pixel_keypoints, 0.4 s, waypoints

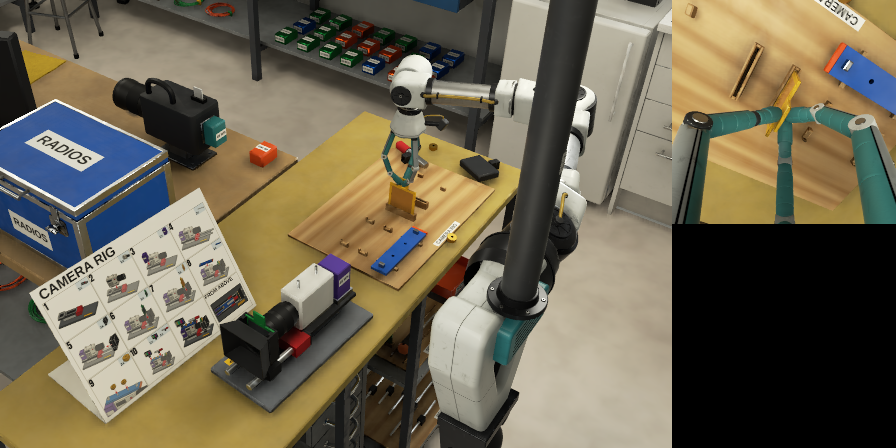R 167 -108 1987, -2 79 62, -59 49 -64, 1, tips 0 -9 199, 5 4 199, -5 4 199. Base. Camera 1300, 1 -77 -64

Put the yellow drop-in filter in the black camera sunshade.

R570355488568416488565419490t500508497i493493497m509493496 B500500500
